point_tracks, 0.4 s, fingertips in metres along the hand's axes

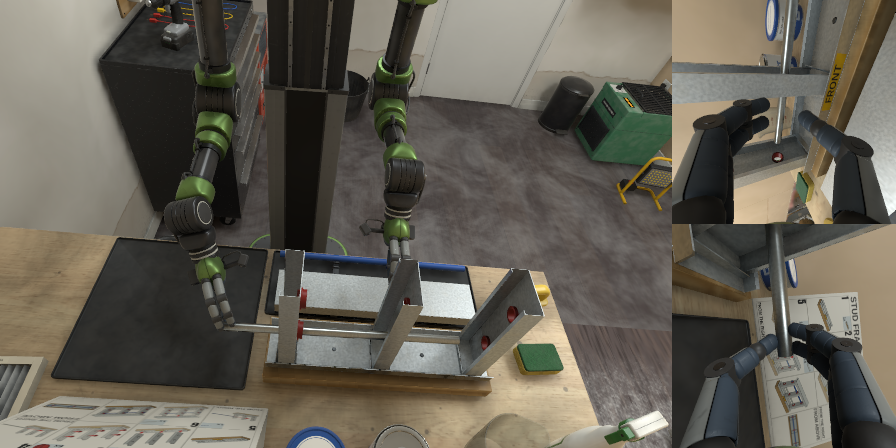R -226 203 824, 38 86 -34, 5 -39 -92, 11, tips 0 -14 145, 12 13 146, -12 14 146. L 129 127 872, -7 95 -31, -7 31 95, 31, tips 0 25 146, 12 -24 147, -12 -24 147. Base. Camera 1801, 10 -64 -76
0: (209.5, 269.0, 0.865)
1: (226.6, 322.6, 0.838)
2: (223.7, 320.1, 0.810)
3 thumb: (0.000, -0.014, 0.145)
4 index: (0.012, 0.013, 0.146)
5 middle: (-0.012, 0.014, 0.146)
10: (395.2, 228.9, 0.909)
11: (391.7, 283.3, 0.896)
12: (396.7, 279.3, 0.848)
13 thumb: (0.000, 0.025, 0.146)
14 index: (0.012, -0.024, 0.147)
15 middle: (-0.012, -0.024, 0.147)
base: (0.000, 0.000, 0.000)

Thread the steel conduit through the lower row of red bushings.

0: (209.5, 269.5, 0.865)
1: (226.1, 322.7, 0.833)
2: (224.1, 321.1, 0.814)
3 thumb: (0.000, 0.001, 0.138)
4 index: (0.012, 0.001, 0.141)
5 middle: (-0.012, -0.004, 0.138)
10: (410.4, 263.3, 0.888)
11: (407.4, 319.5, 0.875)
12: (413.5, 317.5, 0.826)
